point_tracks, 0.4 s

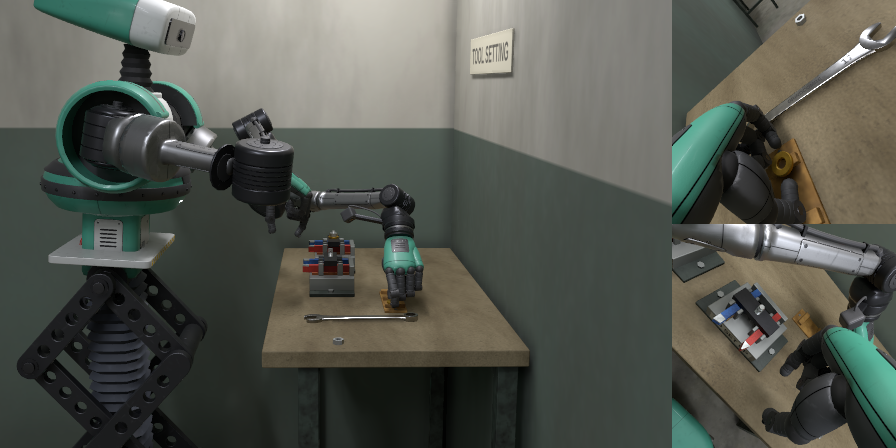R -103 10 1675, -17 98 12, 95 13 30, 24, tips 15 20 124, 15 74 126, 6 43 74, -10 40 66, -22 39 60. L 113 162 1612, 0 99 17, -2 -17 99, 21, tips 17 -22 106, 17 -72 108, 6 -44 74, -10 -40 66, -22 -39 59. Base. Camera 442, 0 -99 -17
0: (294.6, 170.1, 1.661)
1: (274.5, 226.4, 1.669)
2: (295.1, 229.2, 1.682)
3: (0.015, 0.020, 0.124)
4: (0.015, 0.074, 0.126)
5: (0.006, 0.043, 0.074)
6: (-0.010, 0.040, 0.066)
7: (-0.022, 0.039, 0.060)
10: (393.0, 245.6, 1.591)
11: (391.5, 302.5, 1.632)
12: (393.3, 308.2, 1.592)
13: (0.017, -0.022, 0.106)
14: (0.017, -0.072, 0.108)
15: (0.006, -0.044, 0.074)
16: (-0.010, -0.040, 0.066)
17: (-0.022, -0.039, 0.059)
base: (0.000, 0.000, 0.000)

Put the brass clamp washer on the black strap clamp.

0: (294.5, 170.2, 1.661)
1: (274.3, 226.5, 1.669)
2: (295.2, 229.3, 1.682)
5: (0.006, 0.044, 0.073)
7: (-0.021, 0.039, 0.060)
10: (392.8, 249.3, 1.592)
11: (391.3, 306.0, 1.633)
12: (393.1, 311.8, 1.592)
13: (0.017, -0.021, 0.107)
16: (-0.010, -0.040, 0.065)
17: (-0.021, -0.039, 0.059)
